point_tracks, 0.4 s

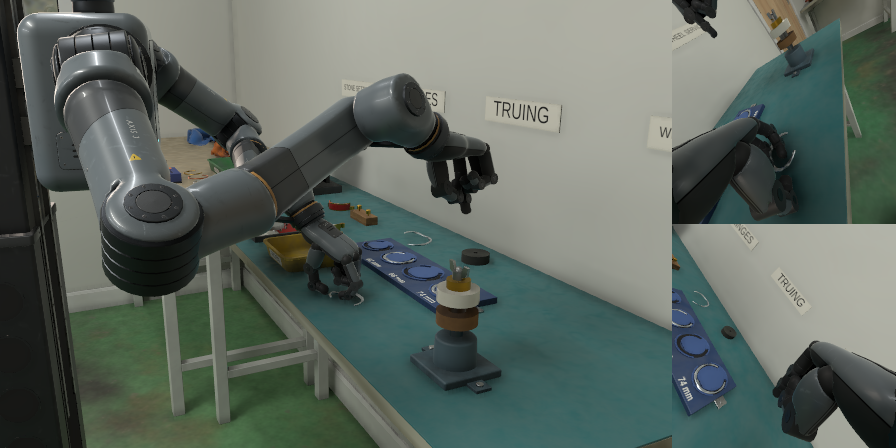R 195 -27 945, 34 88 33, 66 -48 58, 0, tips 23 44 81, 24 48 124, 6 44 75, -13 40 67. L -2 128 1132, 1 96 27, -90 -11 43, 13, tips 18 -26 107, 26 -66 108, 6 -44 74, -13 -40 66. Camera 433, -1 -96 -27
0: (443.9, 129.1, 0.906)
1: (463.6, 207.6, 0.939)
2: (470.9, 201.4, 0.951)
3: (0.023, 0.044, 0.081)
4: (0.024, 0.048, 0.124)
5: (0.006, 0.044, 0.075)
6: (-0.013, 0.040, 0.067)
10: (333.2, 230.4, 1.100)
11: (325.9, 294.0, 1.139)
12: (342.4, 296.9, 1.125)
13: (0.018, -0.026, 0.107)
14: (0.026, -0.066, 0.108)
15: (0.006, -0.044, 0.074)
16: (-0.013, -0.040, 0.066)

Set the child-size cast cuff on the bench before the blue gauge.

0: (444.2, 129.3, 0.906)
1: (463.8, 207.8, 0.939)
2: (471.1, 201.6, 0.951)
3: (0.024, 0.044, 0.080)
4: (0.024, 0.047, 0.124)
6: (-0.013, 0.041, 0.066)
10: (333.2, 219.2, 1.094)
11: (328.9, 284.0, 1.131)
12: (339.1, 285.7, 1.123)
13: (0.019, -0.036, 0.104)
14: (0.025, -0.054, 0.105)
15: (0.006, -0.044, 0.069)
16: (-0.013, -0.040, 0.061)
